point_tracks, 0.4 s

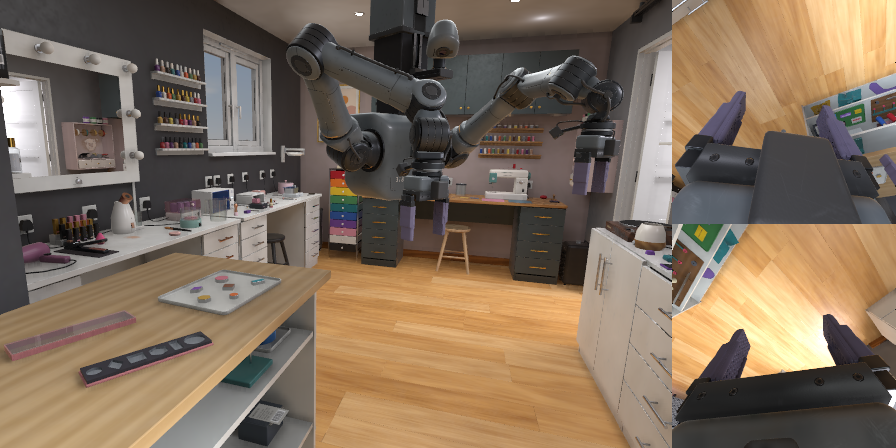R 193 17 883, -2 98 19, 80 -10 60, 94. L 604 -85 958, -2 98 19, -80 10 -60, 94. Base. Camera 401, 2 -98 -19
0: (425.9, 176.0, 0.860)
1: (404.6, 233.8, 0.849)
2: (439.2, 227.9, 0.917)
10: (595.2, 136.1, 0.935)
11: (577.9, 188.7, 0.924)
12: (598.0, 186.4, 0.992)
base: (0.000, 0.000, 0.000)

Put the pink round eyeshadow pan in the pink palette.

0: (425.3, 176.0, 0.861)
1: (404.2, 233.9, 0.849)
2: (438.8, 228.0, 0.917)
10: (594.7, 136.3, 0.936)
11: (577.3, 189.0, 0.924)
12: (597.5, 186.6, 0.992)
base: (0.006, 0.004, 0.066)
